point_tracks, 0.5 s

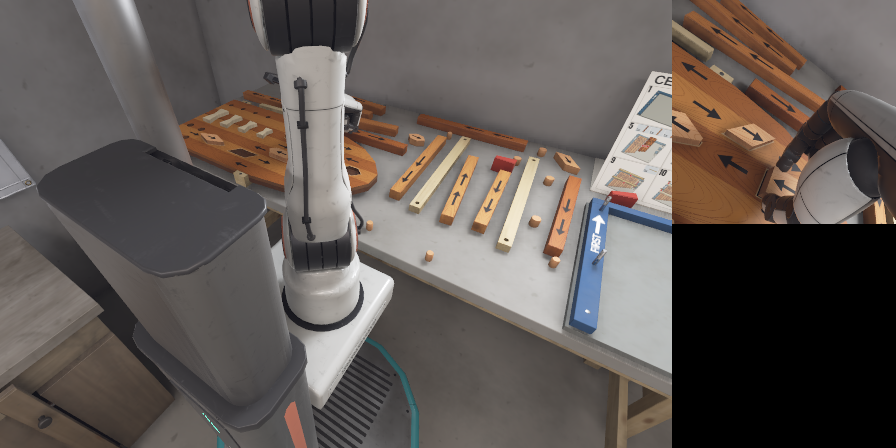R -12 -230 949, 1 72 69, 56 -58 60, 17, tips 21 38 176, 21 90 178, 9 64 89, -15 61 79, -31 59 72. Base. Camera 1409, -1 -73 -69
0: (330.0, 102.1, 0.867)
1: (327.1, 145.8, 0.938)
2: (334.5, 140.1, 0.961)
3: (0.021, 0.038, 0.176)
4: (0.021, 0.090, 0.178)
5: (0.009, 0.064, 0.089)
6: (-0.015, 0.061, 0.079)
7: (-0.031, 0.059, 0.072)
base: (0.000, 0.000, 0.000)

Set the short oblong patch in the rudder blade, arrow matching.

0: (330.1, 104.3, 0.871)
1: (328.7, 146.5, 0.946)
2: (333.2, 143.1, 0.960)
3: (0.022, 0.051, 0.173)
4: (0.024, 0.076, 0.175)
5: (0.009, 0.063, 0.089)
7: (-0.030, 0.059, 0.073)
